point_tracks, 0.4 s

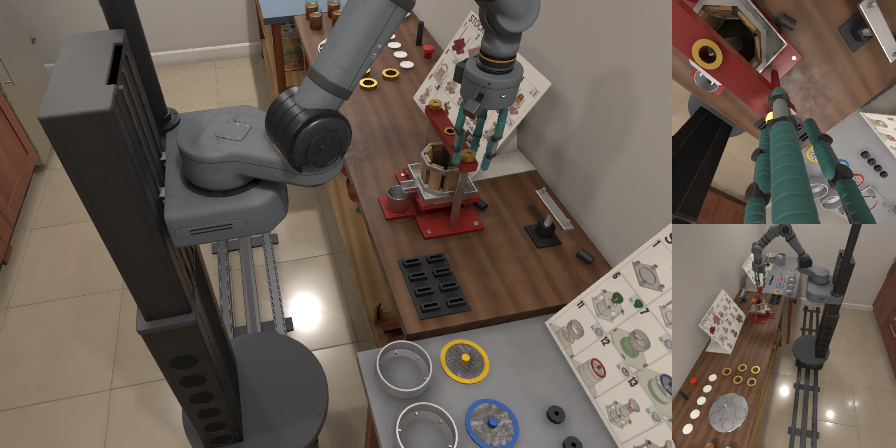R 278 -140 993, 0 69 72, 98 -14 12, 51. Base. Camera 1648, -1 -69 -72
0: (484.1, 103.5, 0.906)
1: (454.9, 156.6, 0.988)
2: (487.6, 152.5, 0.997)
base: (0.000, 0.000, 0.000)

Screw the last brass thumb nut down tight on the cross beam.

0: (480.0, 101.0, 0.910)
1: (451.2, 154.1, 0.993)
2: (483.8, 150.0, 1.002)
